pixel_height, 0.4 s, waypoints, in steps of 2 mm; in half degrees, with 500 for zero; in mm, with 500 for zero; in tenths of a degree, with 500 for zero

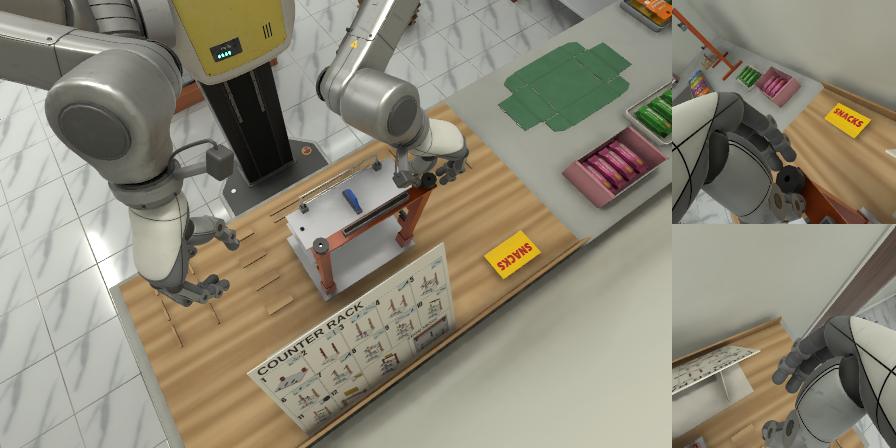R -160 457 134, 29 94 16, -39 27 -88, 37, tips 14 24 134, 26 77 136, 7 78 135, -11 43 71. L 157 567 322, 0 100 -1, -96 -1 -28, 32, tips 15 -26 134, 26 -75 135, 7 -75 135, -11 -43 71. Base. Camera 1701, -2 92 38, 100 2 0

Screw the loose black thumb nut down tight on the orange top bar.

R222263622t500500500i500500500m500499500r500500500 L428177567501424500500t500500500i500500501m500501500r500500500 B500500500
